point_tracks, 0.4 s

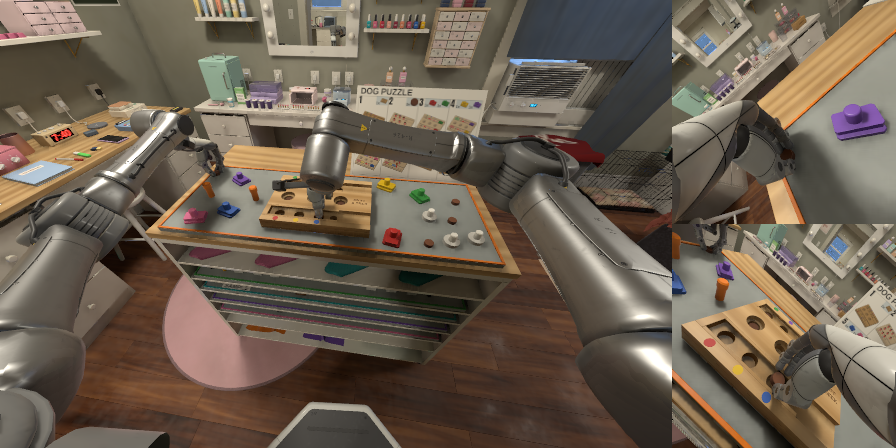R -47 -39 606, -1 68 73, -8 -73 68, 21, tips 16 34 134, 26 70 135, 6 70 135, -11 46 60. L -437 -194 815, 2 69 73, -30 70 -65, 14, tips 16 -34 133, 25 -64 135, 6 -66 135, -11 -44 69. Camera 1323, 0 -71 -70
0: (315.4, 170.6, 0.519)
1: (318.0, 213.7, 0.593)
2: (317.6, 203.4, 0.620)
3: (0.016, 0.034, 0.134)
4: (0.026, 0.070, 0.135)
5: (0.006, 0.070, 0.135)
6: (-0.011, 0.046, 0.060)
10: (200.0, 138.1, 0.728)
11: (211.8, 172.4, 0.804)
12: (217.9, 167.3, 0.827)
13: (0.016, -0.034, 0.133)
14: (0.025, -0.064, 0.135)
15: (0.006, -0.066, 0.135)
16: (-0.011, -0.044, 0.069)

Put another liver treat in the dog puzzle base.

0: (315.4, 170.6, 0.519)
1: (318.1, 215.5, 0.588)
2: (317.5, 201.8, 0.625)
3: (0.015, 0.026, 0.134)
4: (0.025, 0.076, 0.135)
5: (0.006, 0.076, 0.135)
6: (-0.011, 0.044, 0.070)
10: (200.3, 138.5, 0.729)
11: (213.4, 171.7, 0.810)
12: (216.9, 168.7, 0.823)
13: (0.017, -0.053, 0.127)
14: (0.024, -0.057, 0.132)
15: (0.006, -0.056, 0.131)
16: (-0.011, -0.044, 0.064)
